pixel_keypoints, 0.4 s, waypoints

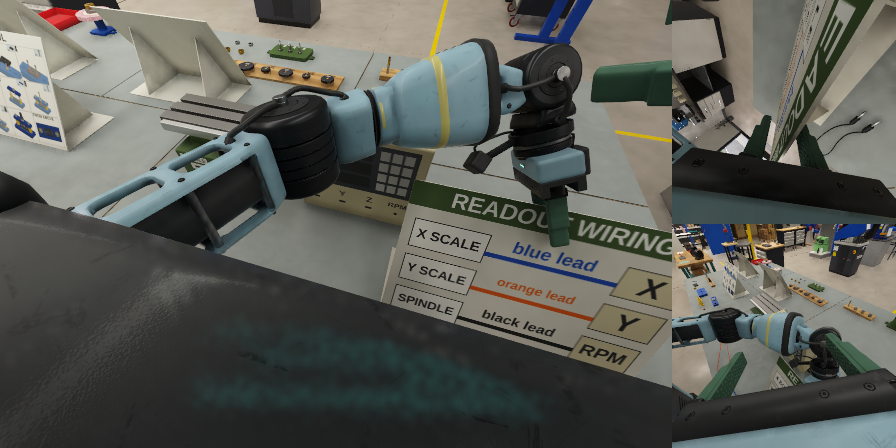R 223 -127 196, -55 -31 78, 73 -62 27, 110. L 314 10 412, 33 90 28, 26 -37 89, 36. Base. Head 17 54. Camera 574, 0 -59 -80

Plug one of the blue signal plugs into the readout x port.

R955137499 L700380496704490497719512496 B500500500
